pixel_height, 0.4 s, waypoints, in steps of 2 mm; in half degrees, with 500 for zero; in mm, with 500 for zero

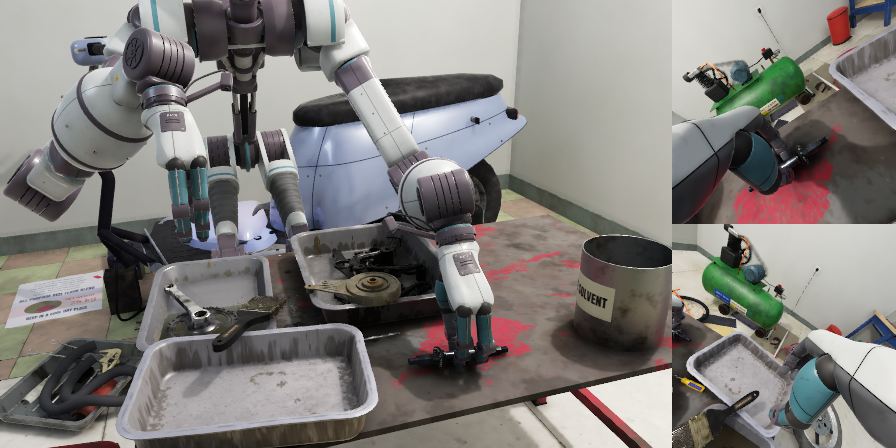R -222 275 779, 0 100 0, 26 0 -97, 56, tips 22 20 153, 30 96 155, 6 97 155. L 175 512 769, 0 100 0, -25 0 97, 10, tips 22 -42 153, 29 -73 155, 5 -73 154. Camera 1096, -2 35 94, 100 5 0

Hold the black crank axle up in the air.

R211214413500500500501t500500500i500500500m500500500 L460333307500499500490t501483495i500513496m500506498
